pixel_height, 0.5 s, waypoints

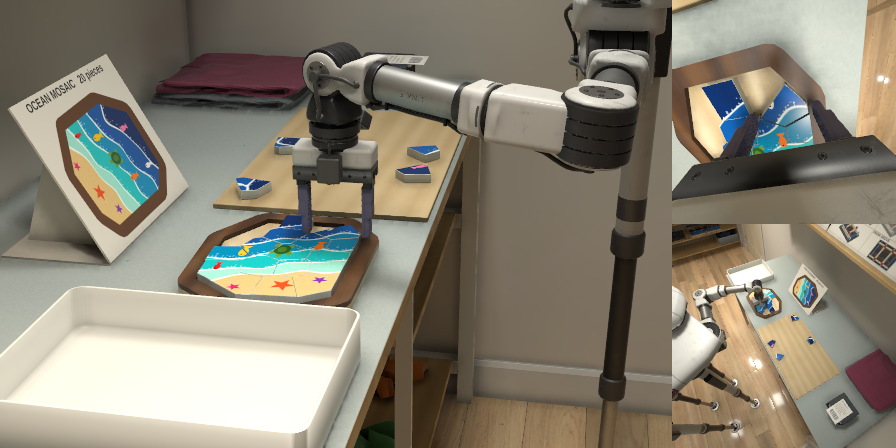R -9 585 1461, 0 100 -1, 97 -1 -22, 75. Base. Camera 626, -1 37 93, 100 2 0

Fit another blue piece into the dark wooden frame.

R335216054500500500495 B500500500
